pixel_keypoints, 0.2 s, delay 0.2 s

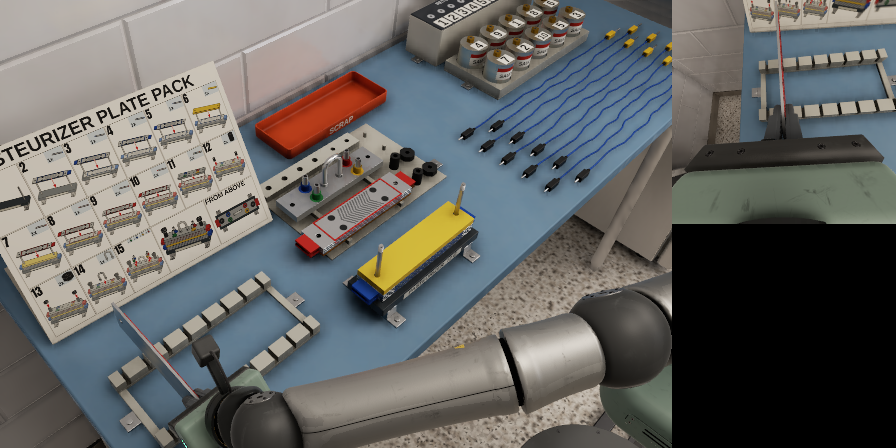R -182 230 828, -52 10 85, 72 -49 50, 5. Base. Camera 1724, 4 -68 -73

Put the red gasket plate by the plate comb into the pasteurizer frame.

R395784498353770499366755497 B500500500
